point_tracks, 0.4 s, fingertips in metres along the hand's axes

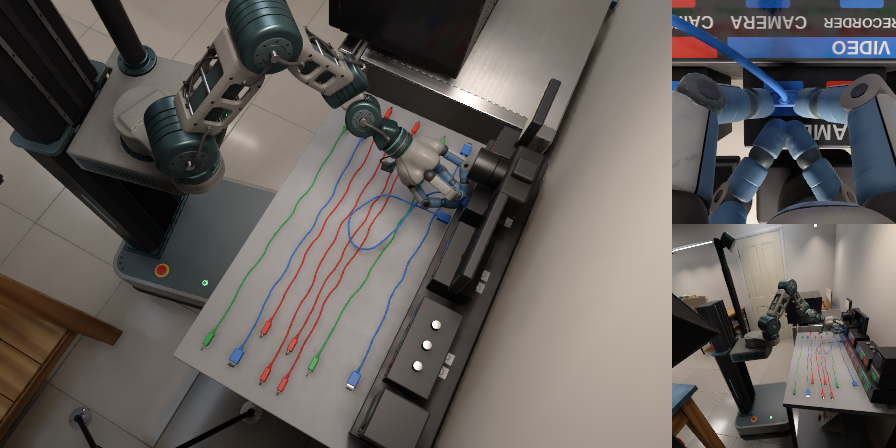R 256 -61 1004, 78 56 28, 62 -68 -39, 13, tips 0 -22 155, 22 0 156, 0 10 151, -7 0 150. Base. Camera 1035, 2 -38 -93
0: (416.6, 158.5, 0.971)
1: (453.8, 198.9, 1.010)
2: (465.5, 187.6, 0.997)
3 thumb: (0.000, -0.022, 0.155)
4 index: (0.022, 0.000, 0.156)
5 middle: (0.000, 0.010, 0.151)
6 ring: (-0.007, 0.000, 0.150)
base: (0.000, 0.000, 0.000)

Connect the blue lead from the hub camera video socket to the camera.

0: (410.5, 155.7, 0.972)
1: (447.1, 197.5, 1.012)
2: (461.6, 183.0, 0.995)
3 thumb: (0.000, -0.026, 0.155)
4 index: (0.026, 0.000, 0.156)
5 middle: (0.000, 0.014, 0.151)
6 ring: (-0.011, 0.000, 0.150)
base: (0.000, 0.000, -0.001)
